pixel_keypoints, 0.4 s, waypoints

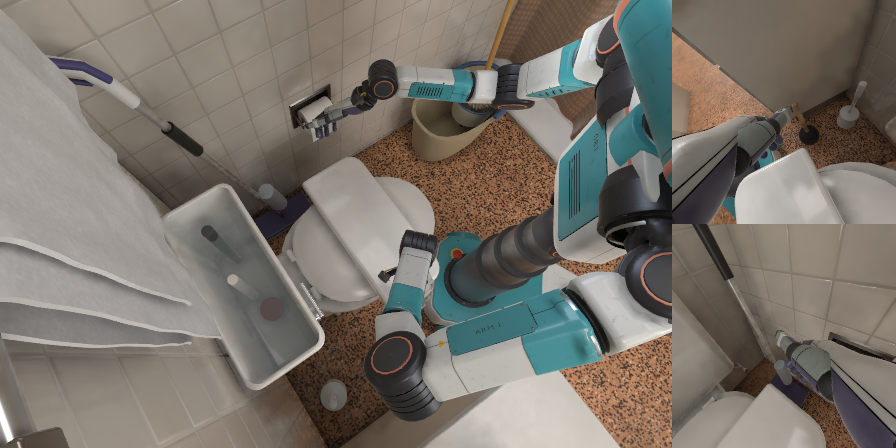R -12 -226 1080, -18 85 49, -79 -42 45, 0, tips 65 96 79, 23 89 110, 5 93 116, -13 87 111, -33 77 96. L 160 168 1023, -35 12 93, -59 -80 -12, 0, tips 65 -96 80, 23 -89 109, 5 -93 116, -13 -87 111, -33 -77 96. Camera 1177, 0 -32 -95

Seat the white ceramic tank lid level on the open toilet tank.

R502342581498402583494398583i500495500m500495500r500495500l501496500 L593598547565596541568606538i500505500m500505500r500505500l501504500
